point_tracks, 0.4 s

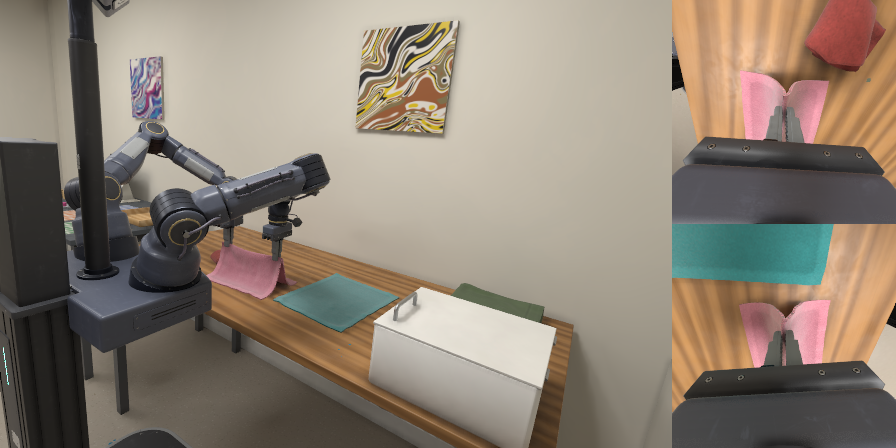R -212 117 1304, -8 97 23, -49 16 -86, 5. L -416 74 1413, -8 97 23, 49 -16 86, 5. Base. Camera 550, 8 -97 -23
0: (277.0, 223.2, 1.276)
1: (277.7, 255.1, 1.314)
2: (273.3, 256.7, 1.293)
10: (227.8, 211.9, 1.386)
11: (229.7, 241.6, 1.424)
12: (225.0, 242.9, 1.403)
base: (0.000, 0.000, 0.000)

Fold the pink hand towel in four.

0: (279.6, 209.5, 1.274)
1: (279.4, 241.6, 1.313)
2: (275.3, 243.1, 1.291)
10: (226.9, 199.1, 1.379)
11: (229.4, 229.5, 1.415)
12: (224.7, 230.7, 1.393)
